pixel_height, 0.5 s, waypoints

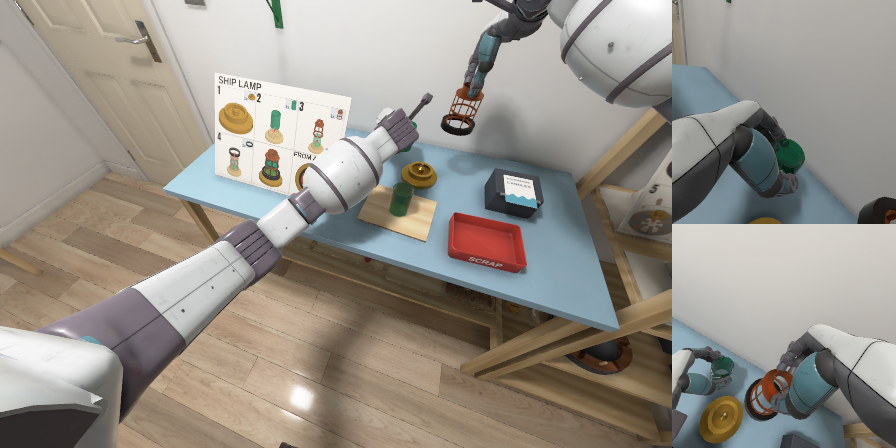R 346 281 673, -5 100 1, 32 0 95, 38, tips 21 27 153, 34 84 155, 9 85 154. L 225 460 756, 63 61 47, 60 -1 -80, 51, tips 21 -20 153, 30 -90 154, 6 -91 155. Base. Camera 569, 0 78 62, 100 0 0

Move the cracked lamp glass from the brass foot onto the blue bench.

R473083289500500500485t502525494i498487497m500488496 L394134067501482500485t501484498i500509499m500506499 B500500500
